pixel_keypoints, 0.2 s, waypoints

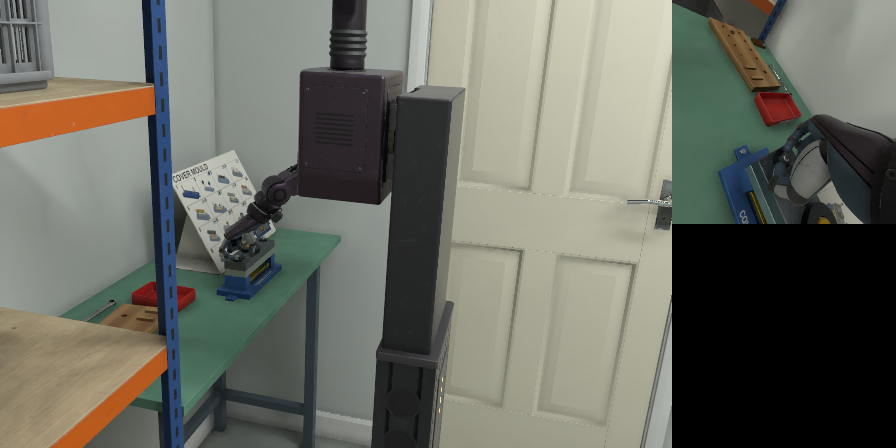R -247 91 1612, -3 95 30, -98 3 -22, 8, tips 15 26 89, 15 56 91, 5 37 53, -8 34 49, -18 34 44. Base. Camera 663, 4 -95 -30

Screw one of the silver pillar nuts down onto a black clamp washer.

R401483501409550504395552498t500498500i500500500m500499503r500500502l500500501 B500500500
